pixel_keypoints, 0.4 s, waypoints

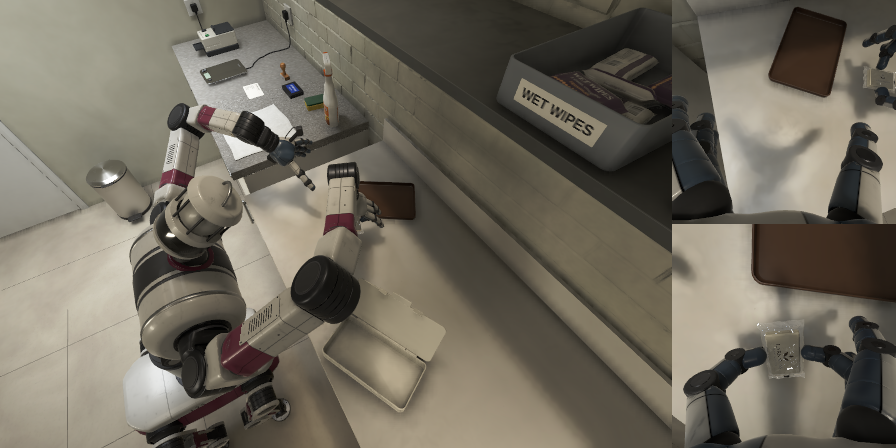R 57 -5 1006, 16 47 87, 98 -17 -9, 36, tips 0 -28 129, 23 79 145, 0 26 131, -23 79 145. L -84 -182 1058, 69 37 62, 13 78 -61, 126, tips 0 88 139, 23 -101 130, 0 -86 141, -23 -86 140. Camera 864, -7 -60 -79

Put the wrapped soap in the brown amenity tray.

R523434579521468569533465571t500504498i500500500m500493497r500500500 L444387501475439501471393501t500501499i500501500m500500500r500500500
